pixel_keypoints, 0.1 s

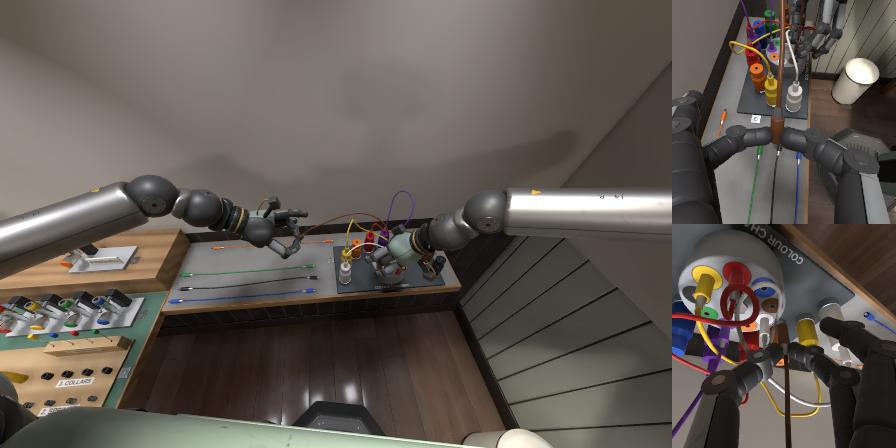R 134 94 656, -40 34 85, -71 47 -52, 2, tips 0 -10 145, 23 41 147, 0 10 147, -23 41 147. L -93 45 591, 77 33 55, 14 75 -64, 5, tips 0 6 129, 23 -79 145, 0 -17 130, -23 -89 140. Base. Camera 1514, 0 -69 -72

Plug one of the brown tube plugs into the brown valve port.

R572536508546549503543553510t500509496i500500500m500489495r500500500 L419502500463529504463521496t500484487i500500500m500527482r500500500 B500500500
